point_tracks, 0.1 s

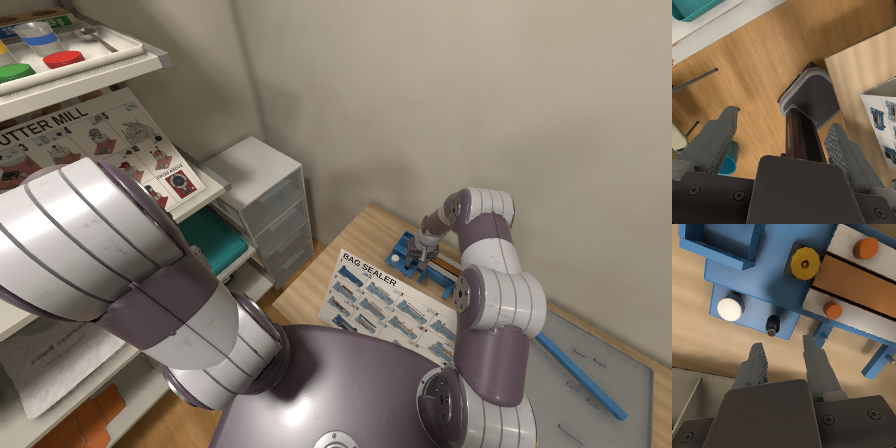R 291 140 899, 0 60 80, 99 11 -8, 40. L -349 118 556, -1 60 80, 96 -21 17, 94. Base. Camera 905, 0 -60 -80
0: (423.3, 243.7, 0.803)
1: (405.7, 259.9, 0.901)
2: (422.2, 261.9, 0.896)
10: (150.6, 247.3, 0.460)
11: (208.3, 268.6, 0.565)
12: (155.0, 281.0, 0.546)
base: (0.000, 0.000, 0.000)

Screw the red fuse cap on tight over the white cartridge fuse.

0: (439.1, 254.3, 0.771)
1: (418.2, 270.3, 0.869)
2: (437.0, 271.7, 0.865)
10: (150.6, 247.6, 0.459)
11: (208.4, 268.8, 0.565)
12: (155.0, 281.2, 0.546)
